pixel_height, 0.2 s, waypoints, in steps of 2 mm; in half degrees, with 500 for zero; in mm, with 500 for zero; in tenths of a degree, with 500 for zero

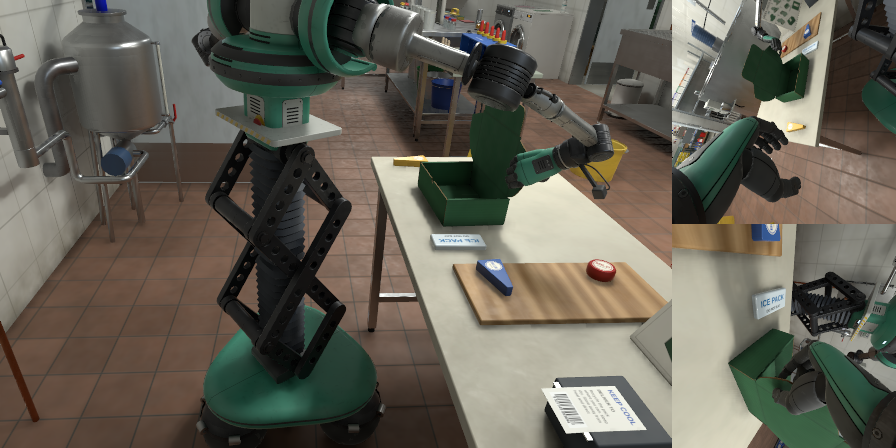R 473 482 1098, -2 60 80, -95 24 -20, 5, tips 15 32 124, 16 60 125, 6 44 71, -10 40 65, -22 40 57. L -5 318 1641, 16 97 18, -74 0 67, 52, tips 15 -13 124, 21 -80 125, 4 -80 125, -12 -81 121, -27 -82 110. Base. Camera 1402, 2 49 87, 100 -3 0

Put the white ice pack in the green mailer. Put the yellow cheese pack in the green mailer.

R519181464500499501509t500494500i499507500m500500501r500500500l501500502 L330065542500500501501t500500500i500499500r500499500l500501500 B500500500
